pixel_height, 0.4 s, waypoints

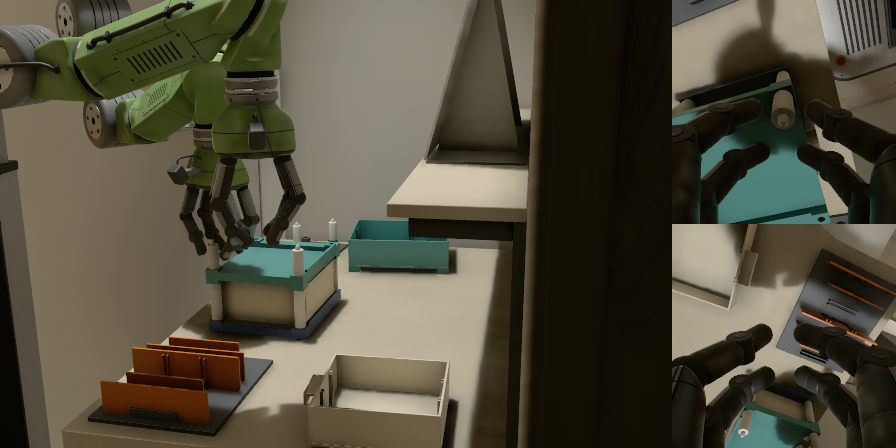R -96 234 886, 0 100 0, -98 0 -18, 14, tips 18 -15 147, 18 15 147, -18 15 146, -18 -15 147. L -177 319 1127, 0 100 1, -82 -1 57, 29, tips 19 22 146, 18 -23 146, -18 -18 146, -18 18 146. Base. Camera 447, -1 25 97, 100 2 0

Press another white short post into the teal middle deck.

R257230213500500500501t500500500i500501500m500500500r500500500 L220234144499500500497t500500501i500502501m500498500r500503501 B501500500
